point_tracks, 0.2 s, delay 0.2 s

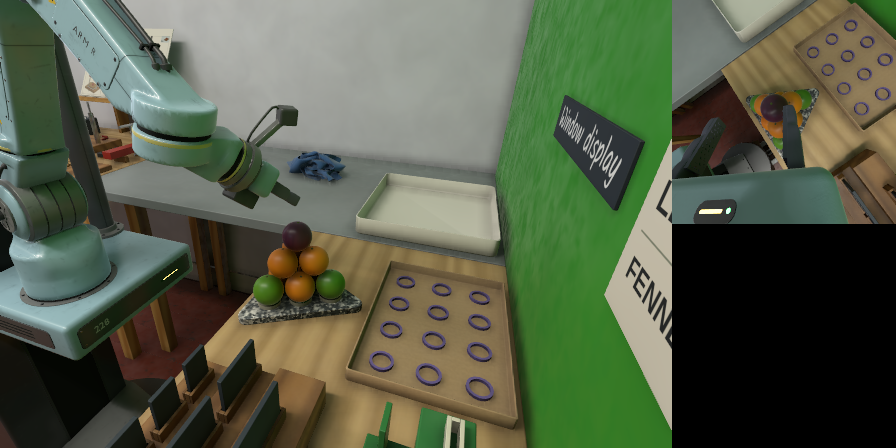R -71 -41 552, 56 35 75, 70 29 -66, 72. Base. Camera 426, 2 -89 -45
0: (225.8, 157.7, 0.463)
1: (270.5, 189.2, 0.583)
2: (307.9, 203.9, 0.522)
base: (0.000, 0.000, 0.000)

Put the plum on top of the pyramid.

0: (218.1, 139.3, 0.448)
1: (265.6, 175.5, 0.568)
2: (303.4, 189.0, 0.508)
